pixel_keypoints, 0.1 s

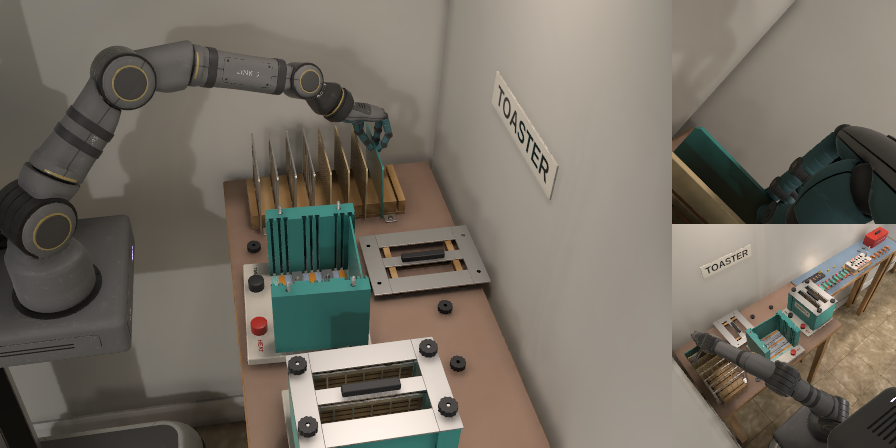R 76 -155 1521, 20 72 67, 97 -26 -1, 0, tips 13 31 105, 18 43 106, 3 43 105. Base. Camera 1009, 0 -76 -65

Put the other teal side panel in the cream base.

R527302499t508544467i497471479m501487491 B500500500
